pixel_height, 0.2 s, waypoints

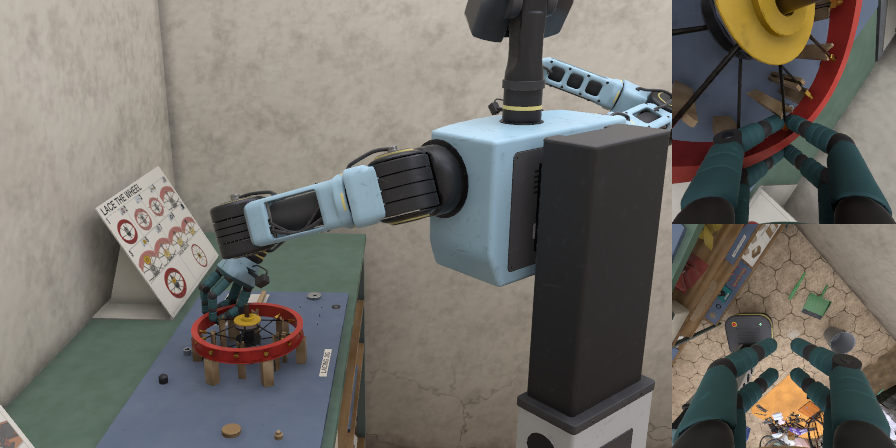R 402 351 1559, 0 100 0, 80 0 59, 13, tips 19 -14 131, 19 15 131, -19 15 131, -19 -14 131. L -262 598 1322, -54 79 -30, -60 -61 -52, 0, tips 19 9 130, 19 -7 130, -19 -6 129, -19 6 129. Base. Camera 683, -1 30 95, 100 2 0

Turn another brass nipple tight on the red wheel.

R518161333500500500500t500501500i500500500m500499500 L211312087522493486501t500492497i500512495m500510496r500490496 B500500500
